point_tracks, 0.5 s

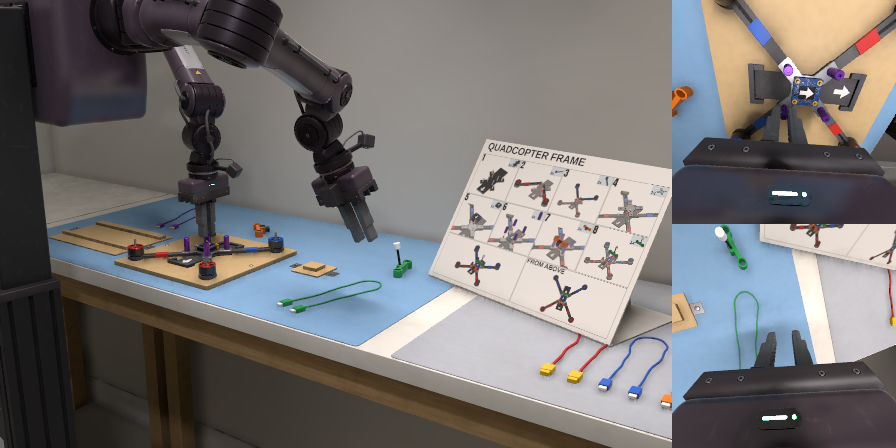R 51 18 1310, 39 88 28, 67 -6 -74, 22. L -287 14 1618, 0 96 27, -58 23 -78, 10. Base. Camera 494, -1 -96 -26
0: (337.5, 173.0, 1.276)
1: (355.1, 233.8, 1.326)
2: (371.7, 232.6, 1.294)
10: (202.5, 176.2, 1.585)
11: (200.4, 230.9, 1.606)
12: (210.4, 227.7, 1.630)
base: (0.000, 0.000, 0.000)

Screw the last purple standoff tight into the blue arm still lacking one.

0: (337.5, 172.7, 1.276)
1: (355.2, 233.5, 1.325)
2: (371.8, 232.3, 1.294)
10: (203.0, 175.9, 1.586)
11: (201.4, 228.8, 1.621)
12: (210.0, 229.3, 1.617)
